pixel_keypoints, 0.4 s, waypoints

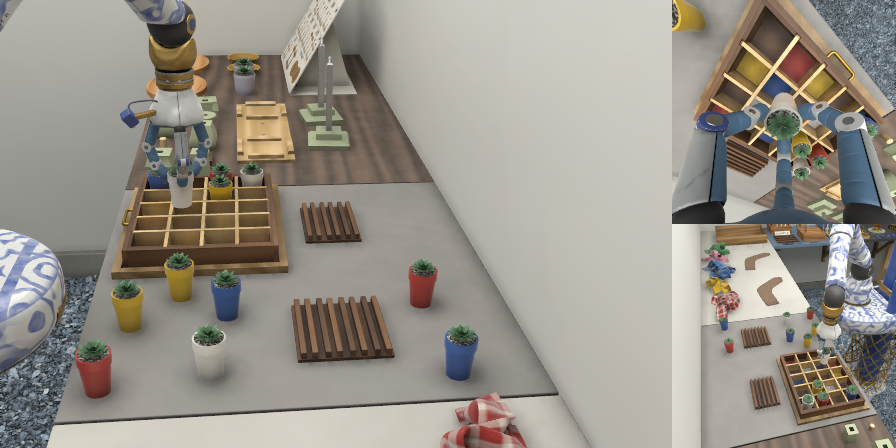R -264 -87 1323, -3 90 43, -29 -42 86, 39, tips 0 -28 146, 23 13 146, -24 14 146. Base. Camera 639, 2 -90 -44

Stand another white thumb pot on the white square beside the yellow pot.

R347307573353409576349396564t500507498i490495496m510495496
